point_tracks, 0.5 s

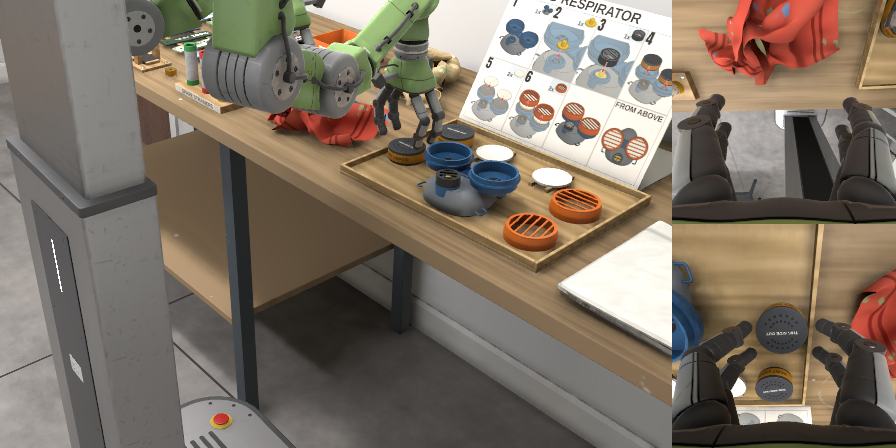R 132 -169 1586, 0 86 51, -67 -38 64, 70, tips 18 -43 147, 18 43 147, -18 43 147, -18 -43 147. L -91 -285 1604, 0 86 51, 61 40 -68, 126, tips 18 74 147, 18 -74 147, -18 -74 147, -18 74 147. Base. Camera 716, 0 -86 -51
0: (409.1, 70.2, 1.526)
1: (423.9, 139.6, 1.557)
2: (388.9, 124.4, 1.615)
3: (0.018, -0.043, 0.147)
4: (0.018, 0.043, 0.147)
5: (-0.018, 0.043, 0.147)
6: (-0.018, -0.043, 0.147)
10: (284.4, 7.5, 1.543)
11: (309.2, 82.3, 1.554)
12: (264.5, 60.3, 1.653)
13: (0.018, 0.074, 0.147)
14: (0.018, -0.074, 0.147)
15: (-0.018, -0.074, 0.147)
16: (-0.018, 0.074, 0.147)
base: (0.000, 0.000, 0.000)

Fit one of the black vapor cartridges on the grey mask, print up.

0: (409.4, 80.4, 1.532)
1: (422.5, 148.6, 1.566)
2: (390.7, 134.5, 1.619)
3: (0.018, -0.038, 0.147)
4: (0.018, 0.038, 0.147)
5: (-0.018, 0.038, 0.147)
6: (-0.018, -0.038, 0.147)
10: (284.5, 7.6, 1.543)
11: (309.3, 82.4, 1.554)
12: (264.5, 60.3, 1.653)
